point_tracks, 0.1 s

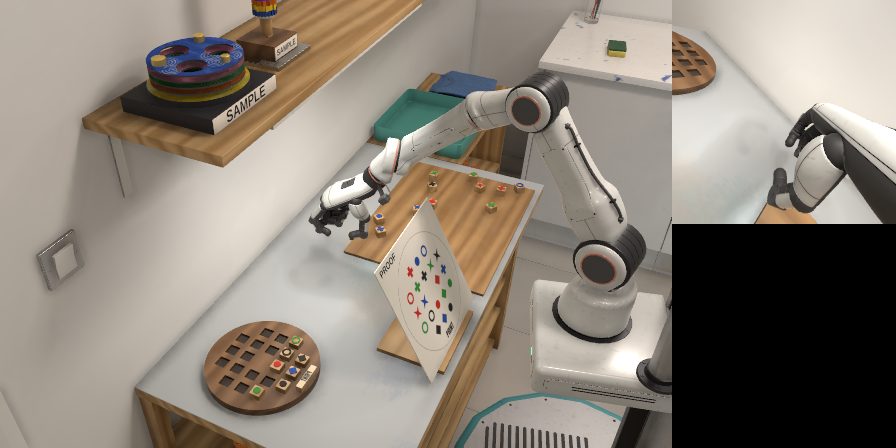R 10 36 1807, -2 80 60, -98 -13 13, 27, tips 23 33 155, 23 100 156, 9 62 106, -14 57 94, -30 55 84. Base. Camera 1971, -2 -80 -60
0: (340.1, 199.7, 1.736)
1: (347.5, 237.4, 1.804)
2: (330.3, 235.1, 1.811)
3: (0.023, 0.033, 0.155)
4: (0.023, 0.100, 0.156)
5: (0.009, 0.062, 0.106)
6: (-0.014, 0.057, 0.094)
7: (-0.030, 0.055, 0.084)
base: (0.000, 0.000, 0.000)

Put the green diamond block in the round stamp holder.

0: (353.1, 188.1, 1.775)
1: (360.0, 225.7, 1.842)
2: (343.8, 221.9, 1.855)
5: (0.008, 0.062, 0.105)
